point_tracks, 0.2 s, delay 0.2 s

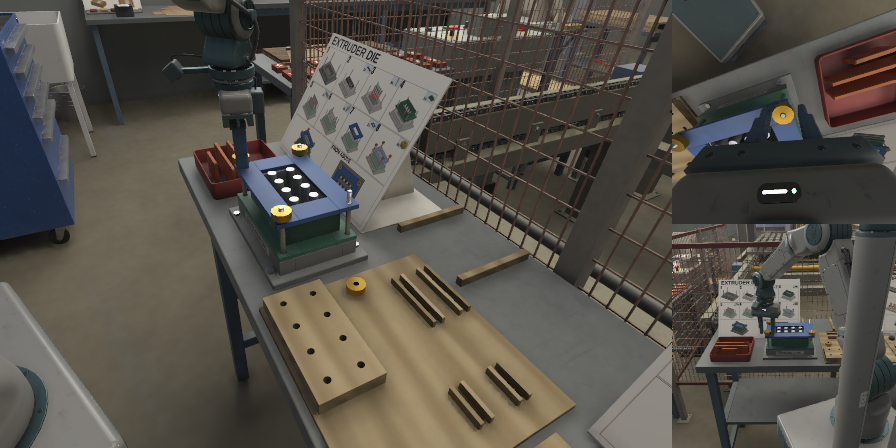R -166 -120 700, -3 82 57, -26 -56 79, 39. Base. Camera 427, 3 -82 -57
0: (232.5, 84.9, 0.631)
1: (241.5, 162.0, 0.676)
2: (239.1, 147.7, 0.723)
base: (0.000, 0.000, 0.000)

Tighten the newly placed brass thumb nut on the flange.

0: (232.8, 85.0, 0.631)
1: (255.8, 157.4, 0.693)
2: (225.6, 151.9, 0.706)
